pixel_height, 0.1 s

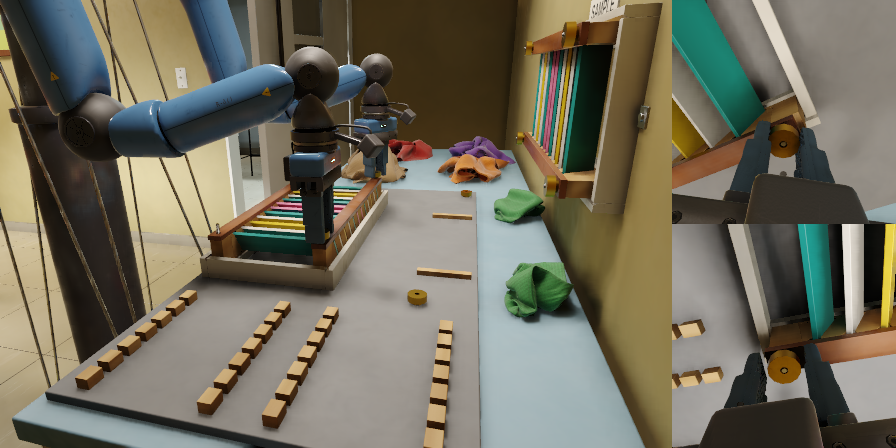R -32 228 640, 1 100 0, 28 0 96, 36. L 86 226 1040, -1 100 1, 79 0 62, 25. Base. Camera 328, -1 32 95, 100 3 0

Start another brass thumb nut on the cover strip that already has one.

R319229099 L375171100498559501475 B500500500
